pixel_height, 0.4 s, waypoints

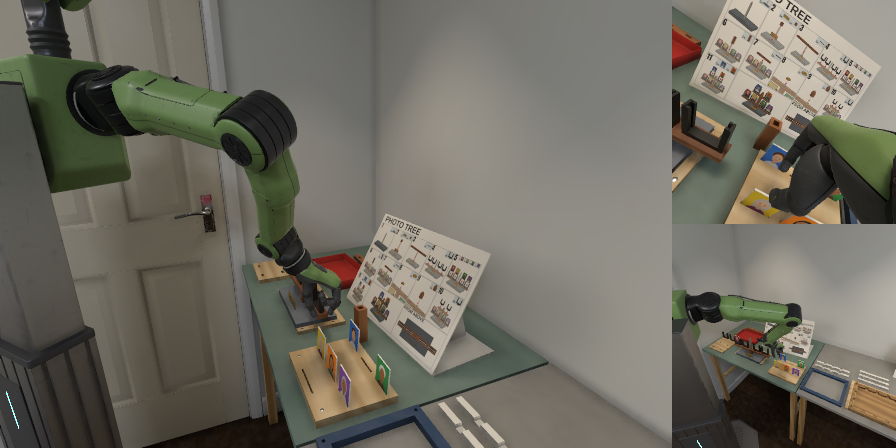R -46 431 756, -5 100 1, 96 4 28, 13, tips 15 27 124, 15 67 126, 7 44 74, -10 40 66. Base. Camera 558, -1 28 96, 100 3 0

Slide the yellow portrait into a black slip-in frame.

R320316119496496504500t500500500i500500500m499500500r500500500 B500500500
